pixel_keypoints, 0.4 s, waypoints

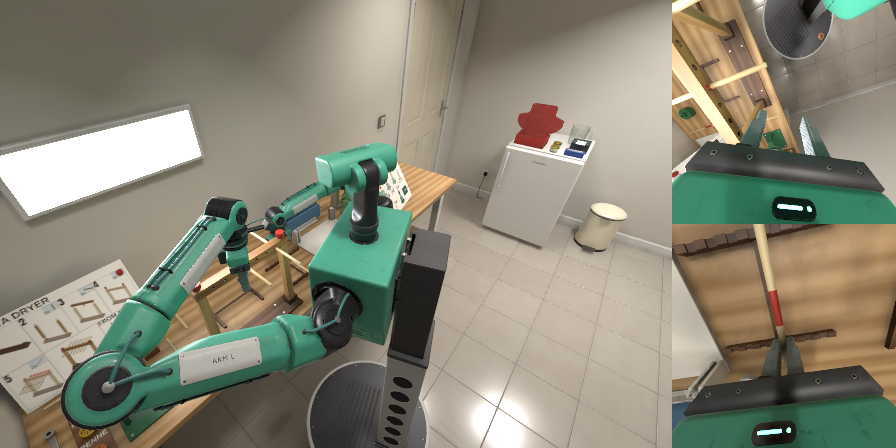R -254 137 1435, 1 81 59, -66 45 -60, 9. L -242 145 817, 3 81 58, 32 54 -78, 50. Base. Camera 1865, -2 -81 -59

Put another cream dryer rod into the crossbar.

R410492419416523422414525427 L398528500410594500407567500 B500500500
